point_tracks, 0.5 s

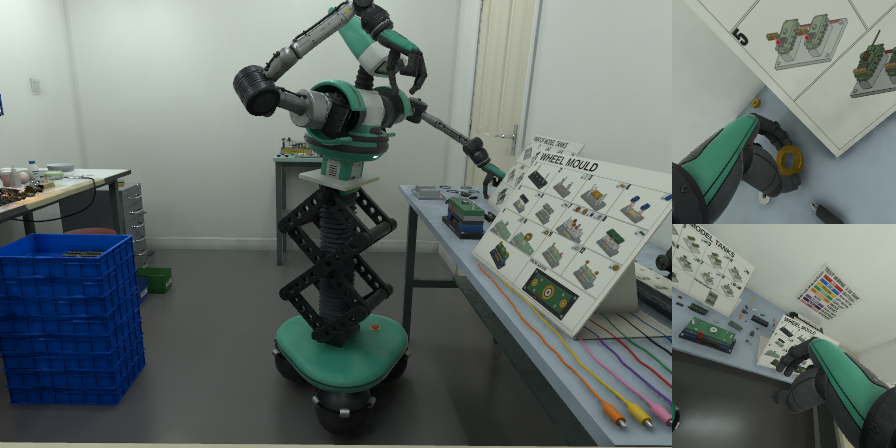R 167 -332 1088, -1 97 26, 97 7 -23, 24, tips 15 27 125, 23 66 126, 6 67 125, -10 40 66, -21 39 59. L 644 -112 1795, -1 96 27, -97 -8 23, 41, tips 15 -12 124, 25 -67 125, 6 -69 125, -10 -40 60, -21 -40 54. Base. Camera 1164, 2 -97 -26
0: (405.7, 34.9, 1.057)
1: (394.3, 87.6, 1.093)
2: (412.4, 87.5, 1.083)
3: (0.015, 0.027, 0.125)
4: (0.023, 0.066, 0.126)
5: (0.006, 0.067, 0.125)
6: (-0.010, 0.040, 0.066)
7: (-0.021, 0.039, 0.059)
10: (497.7, 165.6, 1.763)
11: (486.6, 194.8, 1.803)
12: (502.4, 195.7, 1.788)
13: (0.015, -0.012, 0.124)
14: (0.025, -0.067, 0.125)
15: (0.006, -0.069, 0.125)
16: (-0.010, -0.040, 0.060)
17: (-0.021, -0.040, 0.054)
base: (0.000, 0.000, 0.000)

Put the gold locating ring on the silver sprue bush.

0: (405.9, 34.9, 1.057)
1: (394.5, 87.6, 1.093)
2: (412.6, 87.6, 1.083)
5: (0.006, 0.066, 0.125)
10: (499.8, 146.6, 1.743)
11: (490.6, 176.6, 1.780)
12: (502.7, 177.2, 1.770)
13: (0.016, -0.031, 0.122)
14: (0.023, -0.057, 0.123)
15: (0.006, -0.061, 0.123)
16: (-0.010, -0.041, 0.058)
17: (-0.021, -0.041, 0.052)
